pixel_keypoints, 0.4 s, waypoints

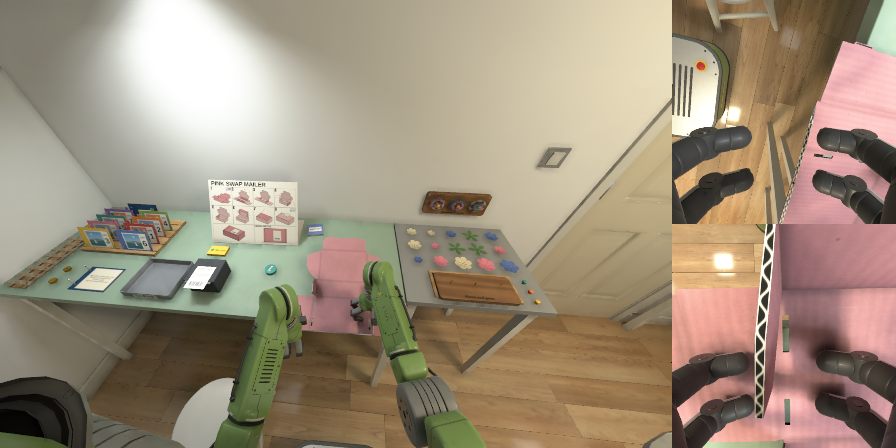R 122 337 818, 0 75 66, -100 -5 5, 46, tips 18 -32 130, 18 31 130, -18 32 131, -18 -31 130. L -128 348 703, 1 65 76, -15 -75 65, 46, tips 18 31 131, 18 -31 130, -18 -31 131, -18 30 131. Base. Camera 789, 0 -76 -65

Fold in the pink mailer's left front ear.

R536614509542641507522639508t500499502i500508505m500504502r500497503 L435692414447679437443723428t500501500i500500500m500500500r500500499 B500500500
